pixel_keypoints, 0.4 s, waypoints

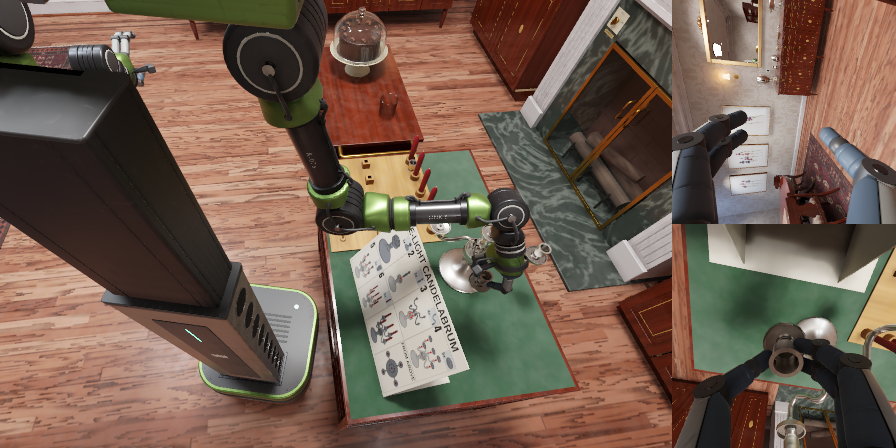R 380 136 868, -1 50 87, -44 -78 44, 19, tips 0 -18 144, 12 18 146, -12 17 146. L -573 -481 975, -12 -73 67, -1 67 74, 80, tips 0 49 146, 12 -48 147, -12 -48 147. Base. Camera 1817, 2 -53 -85

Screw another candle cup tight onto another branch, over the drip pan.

R669549500647585502649573495t500507498i500494498m500493498 L287275500307275503291216497t500500500i500500500m500500500 B500500500
